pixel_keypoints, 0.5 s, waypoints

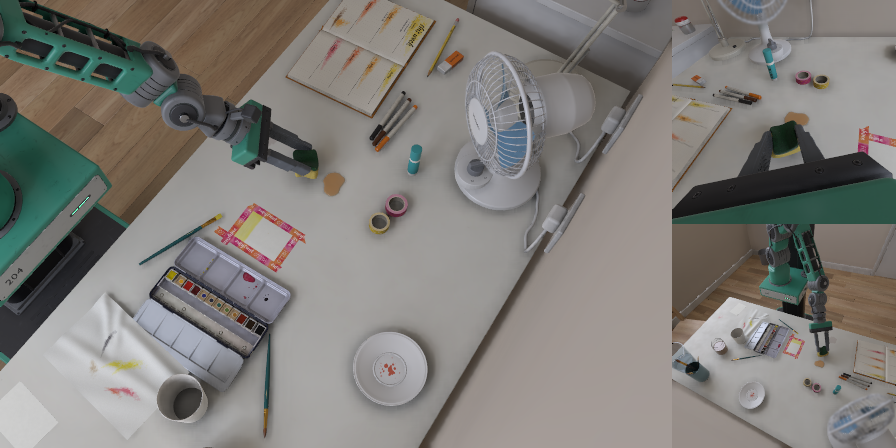R -63 -126 1235, 75 30 59, -3 91 -42, 39. Camera 1121, -1 -41 -91

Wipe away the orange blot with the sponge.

R426381506478400504476436506
